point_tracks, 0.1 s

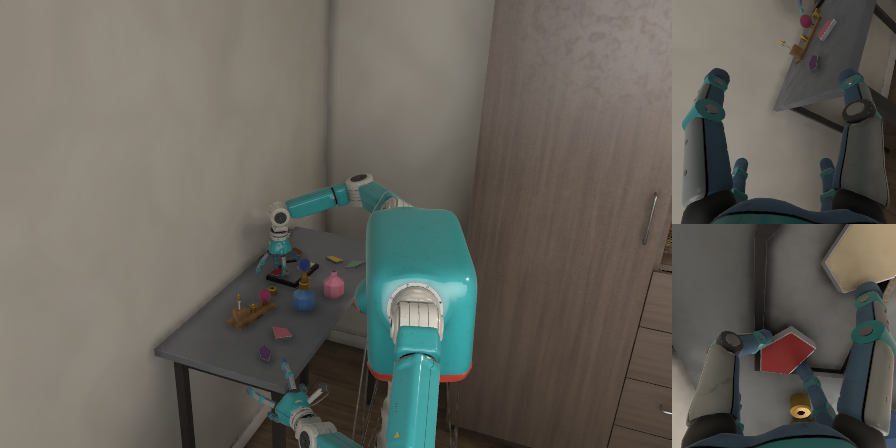R -197 161 2221, -2 91 41, 41 38 -83, 40, tips 0 -25 124, 84 0 117, 0 28 124, -85 0 117. L -145 407 1573, -50 -30 81, 83 8 54, 126, tips 0 73 123, 73 0 123, 0 -73 123, -73 0 123. Base. Camera 1098, 2 -91 -41
0: (278.1, 238.1, 2.172)
1: (275.6, 265.4, 2.246)
2: (281.5, 273.0, 2.196)
3: (0.000, -0.025, 0.124)
4: (0.084, 0.000, 0.117)
5: (0.000, 0.028, 0.124)
6: (-0.085, 0.000, 0.117)
10: (298.1, 414.7, 1.475)
11: (301.6, 386.3, 1.612)
12: (249.2, 389.9, 1.533)
13: (0.000, 0.073, 0.123)
14: (0.073, 0.000, 0.123)
15: (0.000, -0.073, 0.123)
16: (-0.073, 0.000, 0.123)
base: (0.000, 0.000, 0.000)

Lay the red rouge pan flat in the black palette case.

0: (278.1, 238.1, 2.172)
1: (275.3, 265.0, 2.249)
2: (281.8, 273.5, 2.194)
3: (0.000, -0.029, 0.124)
5: (0.000, 0.032, 0.124)
6: (-0.084, 0.000, 0.117)
10: (298.2, 414.7, 1.475)
11: (301.7, 386.3, 1.612)
12: (249.2, 389.9, 1.533)
